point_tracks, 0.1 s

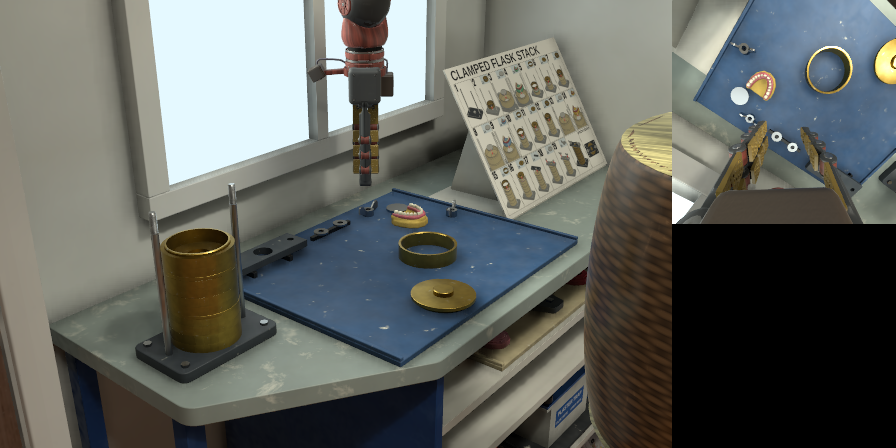R 51 -97 1371, 2 92 38, -5 38 -92, 54. Base. Camera 568, -3 -92 -38
0: (364.1, 98.4, 1.325)
1: (364.9, 160.4, 1.405)
2: (364.3, 173.9, 1.337)
base: (0.000, 0.000, 0.000)

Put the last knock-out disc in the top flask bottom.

0: (379.2, 103.0, 1.370)
1: (382.9, 162.6, 1.449)
2: (375.3, 175.8, 1.383)
